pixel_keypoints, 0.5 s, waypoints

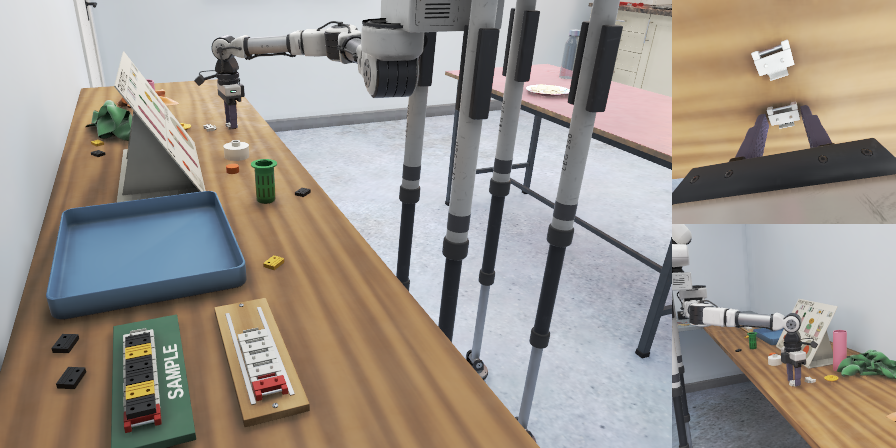R -327 -320 1728, 0 90 44, -41 -41 82, 46. Base. Camera 501, 0 -90 -44

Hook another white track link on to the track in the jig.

R392283497396343508394339486 B500499500
